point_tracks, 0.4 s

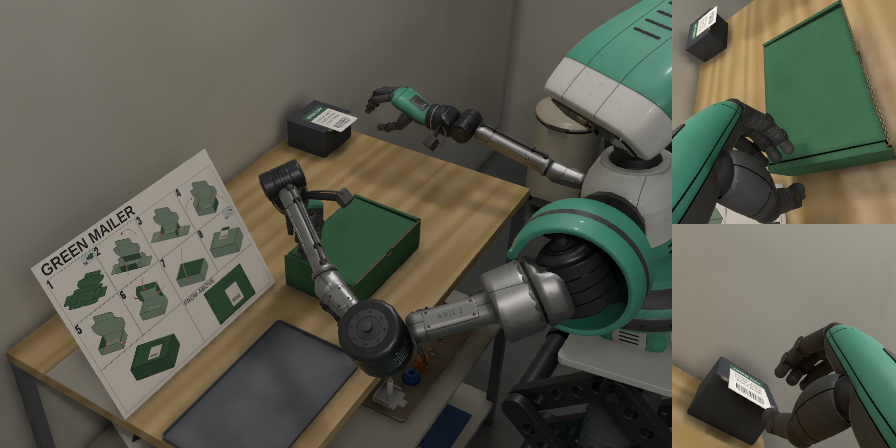R 94 -245 2033, -65 24 72, -53 -82 -20, 32, tips 15 24 124, 21 70 125, 4 70 125, -12 71 121, -27 73 109. L -51 43 1640, -3 85 53, -26 51 -82, 30, tips 15 -25 124, 21 -69 125, 4 -69 125, -12 -70 122, -28 -72 109. Base. Camera 1954, -1 -80 -60
0: (413.0, 98.7, 1.947)
1: (381.7, 126.0, 2.039)
2: (370.0, 106.9, 2.028)
3: (0.015, 0.024, 0.124)
4: (0.021, 0.070, 0.125)
5: (0.004, 0.070, 0.125)
6: (-0.012, 0.071, 0.121)
7: (-0.027, 0.073, 0.109)
10: (308.2, 190.0, 1.576)
11: (303.8, 253.3, 1.620)
12: (311.4, 239.2, 1.660)
13: (0.015, -0.025, 0.124)
14: (0.021, -0.069, 0.125)
15: (0.004, -0.069, 0.125)
16: (-0.012, -0.070, 0.122)
17: (-0.028, -0.072, 0.109)
base: (0.000, 0.000, 0.000)

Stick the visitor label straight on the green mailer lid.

0: (394.5, 107.4, 1.990)
1: (364.6, 133.6, 2.082)
2: (353.3, 115.4, 2.072)
3: (0.015, 0.025, 0.124)
4: (0.021, 0.069, 0.125)
6: (-0.012, 0.070, 0.122)
10: (308.3, 190.0, 1.577)
11: (303.8, 253.4, 1.619)
12: (311.5, 239.1, 1.661)
13: (0.015, -0.024, 0.124)
14: (0.021, -0.069, 0.126)
16: (-0.012, -0.071, 0.122)
